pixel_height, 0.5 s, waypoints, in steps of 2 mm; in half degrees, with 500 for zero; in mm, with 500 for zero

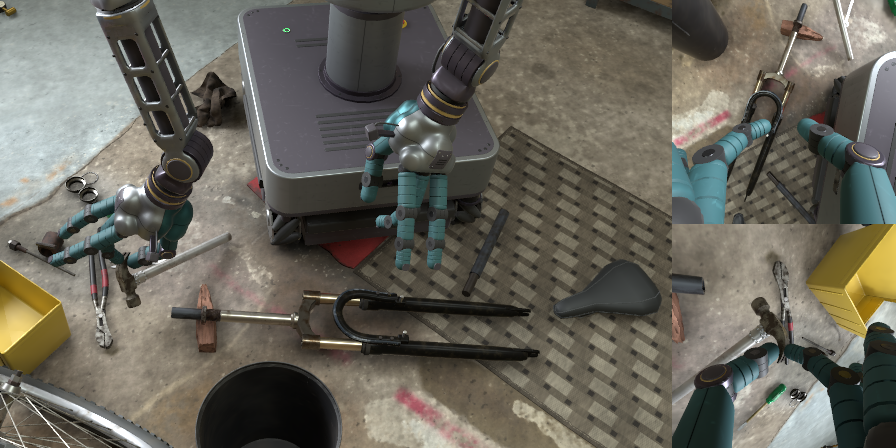R -360 1257 947, -45 89 0, -88 -45 -15, 6, tips 0 -22 232, 37 136 228, 0 12 233, -37 124 232. L 156 1060 952, -34 93 -14, -37 0 93, 41, tips 0 36 232, 37 -164 206, 0 -33 235, -37 -164 207. Camera 1402, 5 76 65, 100 -7 0

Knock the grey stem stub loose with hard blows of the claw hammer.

R127262067499472504494t500521490i500506496m500479491r500501500 L377203171500500500501t500500500i500500500m500500500r500500500
